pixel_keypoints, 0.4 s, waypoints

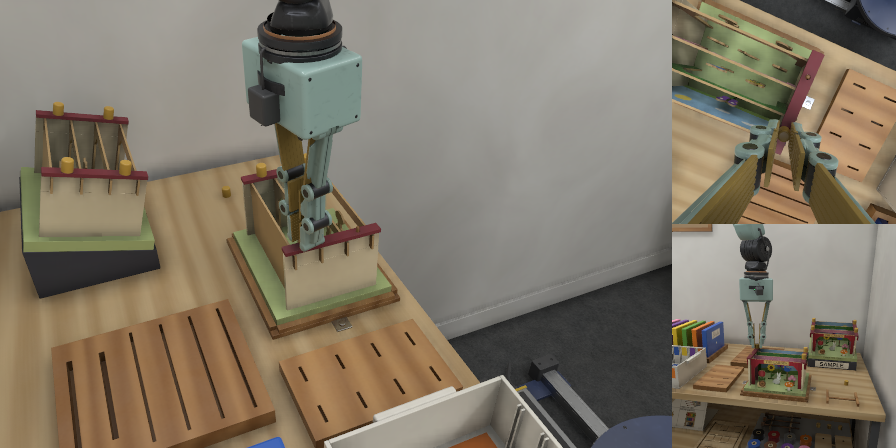R -40 4 802, -1 81 59, 62 47 -63, 14. Base. Camera 639, 1 -81 -59

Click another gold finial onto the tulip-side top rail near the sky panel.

R467391507464505501474516512 B500500500
